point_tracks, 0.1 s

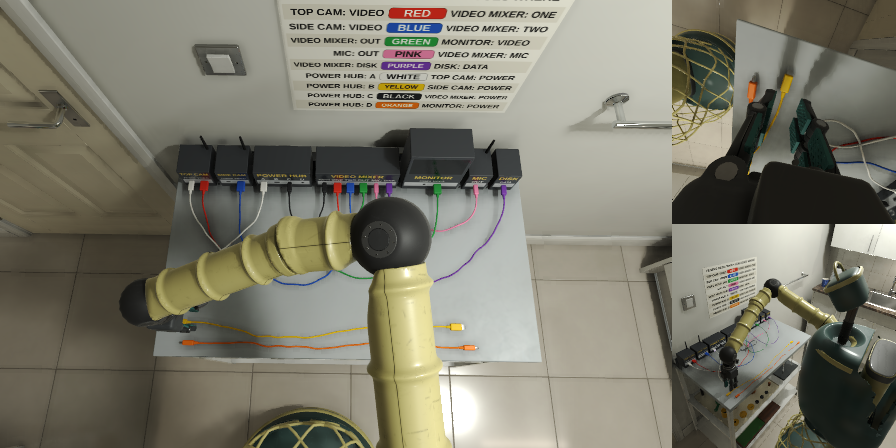R -351 217 1044, 0 32 95, 4 -95 32, 31. Base. Camera 1119, 0 -33 -94
0: (165.5, 309.6, 0.930)
1: (182.1, 327.8, 1.036)
2: (185.4, 305.5, 1.052)
base: (0.000, 0.000, 0.000)

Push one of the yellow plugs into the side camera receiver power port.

0: (168.4, 311.2, 0.944)
1: (184.6, 329.3, 1.049)
2: (187.8, 307.3, 1.066)
